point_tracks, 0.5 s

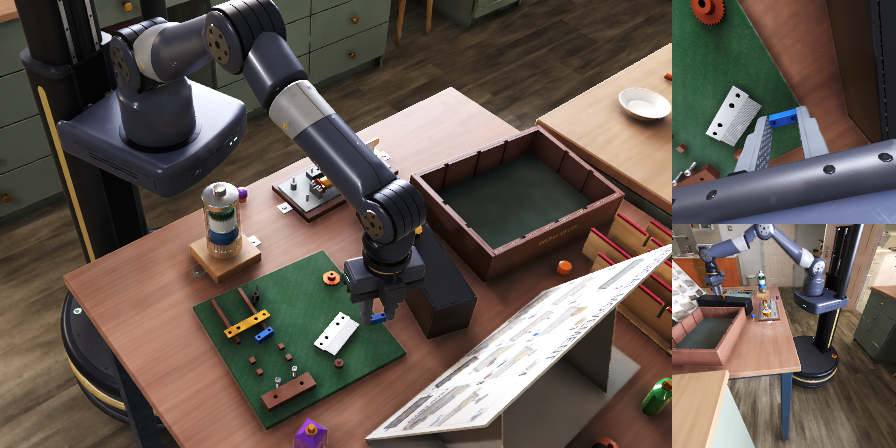R 65 140 1066, -5 70 71, 95 -20 26, 29. Base. Camera 1745, 5 -70 -72
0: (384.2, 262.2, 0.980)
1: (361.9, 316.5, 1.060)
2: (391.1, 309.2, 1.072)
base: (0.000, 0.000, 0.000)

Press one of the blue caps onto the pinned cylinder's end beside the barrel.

0: (373.9, 200.3, 0.971)
1: (372.9, 262.5, 1.048)
2: (385.7, 260.4, 1.049)
